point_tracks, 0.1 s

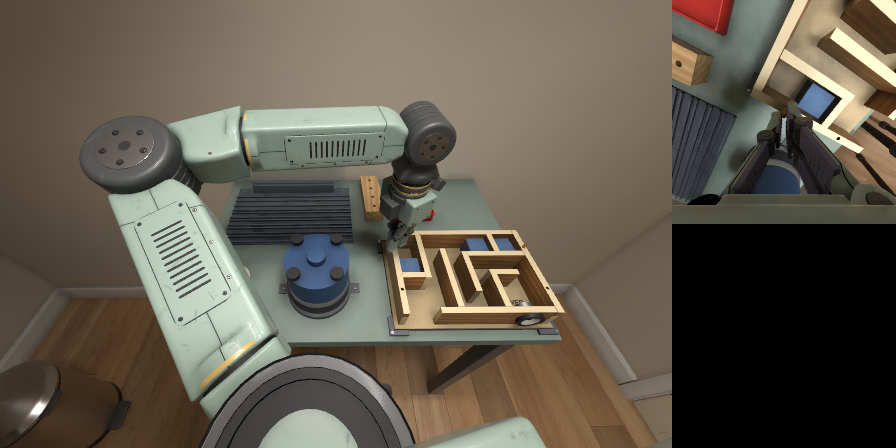R 125 33 560, 0 66 75, 51 65 -57, 4. Base. Head -14 49. Camera 543, 0 -66 -75
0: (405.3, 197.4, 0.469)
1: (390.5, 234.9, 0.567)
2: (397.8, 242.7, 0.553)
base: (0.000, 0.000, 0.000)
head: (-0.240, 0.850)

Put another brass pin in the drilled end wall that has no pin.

0: (404.2, 200.1, 0.475)
1: (390.1, 237.6, 0.571)
2: (396.0, 244.0, 0.559)
head: (-0.239, 0.850)
